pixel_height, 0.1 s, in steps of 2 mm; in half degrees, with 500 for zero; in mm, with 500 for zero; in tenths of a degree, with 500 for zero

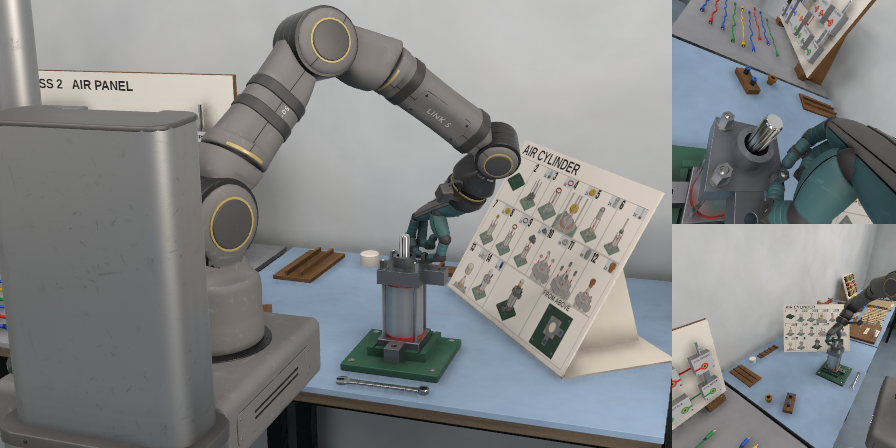R 123 468 1423, -15 98 -10, -54 0 84, 8, tips 14 25 91, 15 55 92, 6 36 63. Base. Camera 1414, -1 27 96, 100 2 0

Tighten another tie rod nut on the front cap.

R423261473500502500494t500504500i500495500m500500500 B500500500
